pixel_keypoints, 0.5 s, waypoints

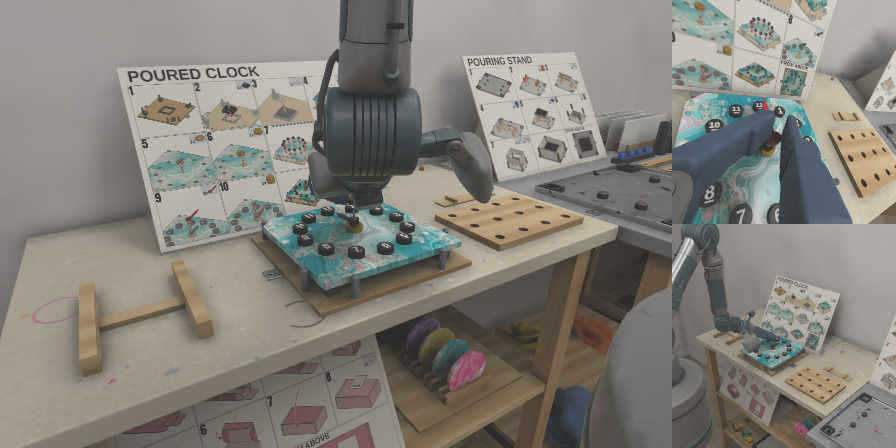R 30 -50 602, 0 11 99, 98 -18 2, 13. Base. Camera 280, -2 -92 -39

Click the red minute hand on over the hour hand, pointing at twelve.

R525425508514454507528450506 B500501500
